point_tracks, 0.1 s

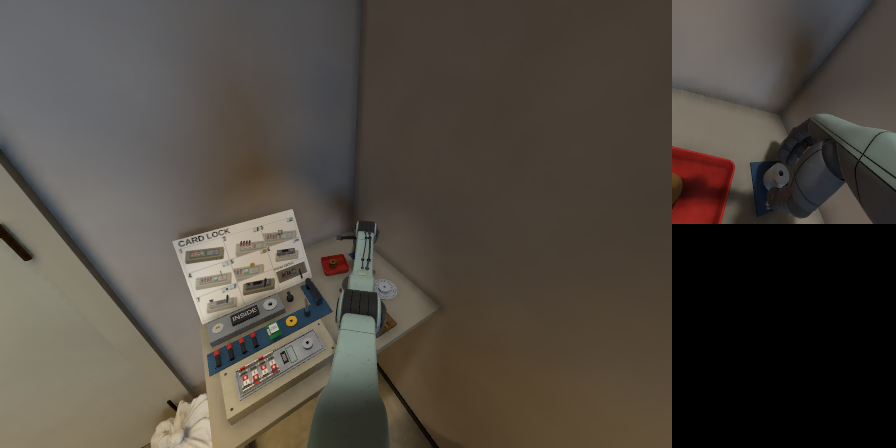R 106 121 1049, 1 77 64, 13 -64 76, 46, tips 19 24 149, 31 89 150, 8 89 150, -13 48 80. Base. Camera 1591, 0 -84 -54
0: (359.2, 229.5, 0.972)
1: (357.4, 254.0, 1.024)
2: (358.1, 243.8, 1.074)
3: (0.019, 0.024, 0.149)
4: (0.031, 0.089, 0.150)
5: (0.008, 0.089, 0.150)
6: (-0.013, 0.048, 0.080)
base: (0.000, 0.000, 0.000)

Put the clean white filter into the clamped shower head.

0: (359.0, 230.5, 0.975)
1: (357.4, 254.8, 1.027)
2: (358.1, 244.6, 1.077)
